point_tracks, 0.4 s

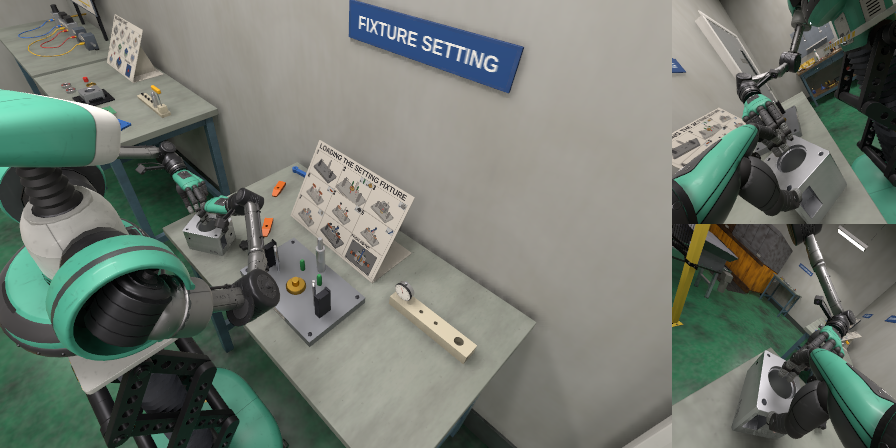R -387 6 1239, -26 61 75, -84 -52 13, 51, tips 15 14 124, 23 79 126, 6 80 125, -10 40 67, -22 39 60. L -468 -45 1290, 22 92 33, -70 -8 70, 55, tips 15 -12 124, 24 -82 125, 6 -82 125, -10 -40 66, -21 -39 59. Base. Camera 963, 0 -73 -68
0: (214.6, 200.4, 1.149)
1: (222.7, 230.8, 1.234)
2: (204.8, 219.2, 1.244)
3: (0.015, 0.014, 0.124)
4: (0.023, 0.079, 0.126)
5: (0.006, 0.080, 0.125)
6: (-0.010, 0.040, 0.067)
7: (-0.022, 0.039, 0.060)
10: (181.7, 174.7, 1.251)
11: (189.4, 208.7, 1.316)
12: (199.5, 210.0, 1.264)
13: (0.015, -0.012, 0.124)
14: (0.024, -0.082, 0.125)
15: (0.006, -0.082, 0.125)
16: (-0.010, -0.040, 0.066)
17: (-0.021, -0.039, 0.059)
base: (0.000, 0.000, 0.000)

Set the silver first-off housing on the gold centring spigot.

0: (215.5, 200.7, 1.150)
1: (224.1, 231.2, 1.235)
2: (205.4, 218.7, 1.246)
3: (0.015, 0.012, 0.124)
4: (0.023, 0.082, 0.126)
5: (0.006, 0.082, 0.125)
6: (-0.010, 0.040, 0.066)
7: (-0.021, 0.038, 0.059)
10: (182.0, 175.8, 1.253)
11: (189.2, 209.6, 1.320)
12: (199.8, 211.1, 1.265)
13: (0.015, -0.011, 0.124)
14: (0.024, -0.084, 0.125)
15: (0.006, -0.084, 0.125)
